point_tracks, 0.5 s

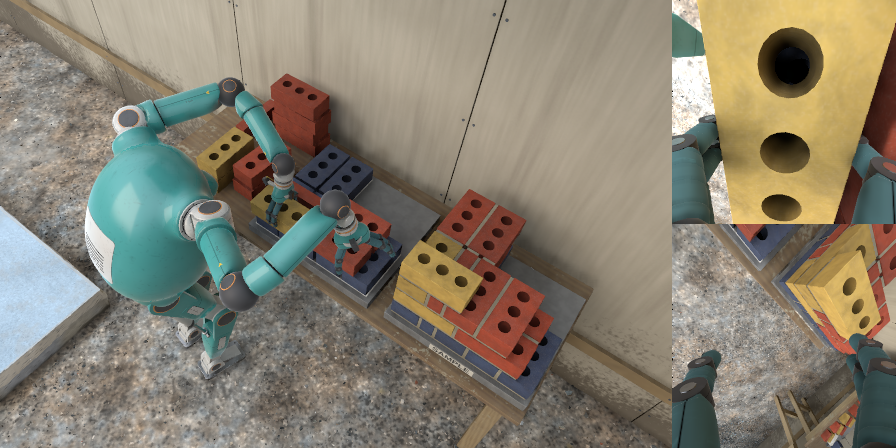R 75 94 1474, 33 59 74, 92 -37 -11, 126, tips 0 -75 146, 12 74 147, -12 74 147. L -185 -38 1952, -8 64 76, 60 -58 55, 96, tips 0 60 146, 12 -53 147, -12 -53 147. Base. Camera 1704, 4 -59 -80
0: (349.5, 232.5, 1.385)
1: (338.1, 268.8, 1.482)
2: (389.5, 248.5, 1.466)
3: (0.000, -0.075, 0.146)
4: (0.012, 0.074, 0.147)
5: (-0.012, 0.074, 0.147)
10: (282.3, 188.3, 1.860)
11: (292.6, 202.7, 1.984)
12: (270.9, 221.7, 1.920)
13: (0.000, 0.060, 0.146)
14: (0.012, -0.053, 0.147)
15: (-0.012, -0.053, 0.147)
base: (0.000, 0.000, 0.000)

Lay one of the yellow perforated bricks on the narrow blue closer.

0: (349.0, 232.5, 1.384)
1: (337.7, 268.9, 1.481)
2: (389.1, 248.5, 1.465)
10: (282.1, 190.4, 1.869)
11: (291.2, 205.7, 1.988)
12: (272.3, 222.3, 1.933)
13: (0.000, 0.040, 0.147)
14: (0.012, -0.037, 0.147)
15: (-0.012, -0.037, 0.147)
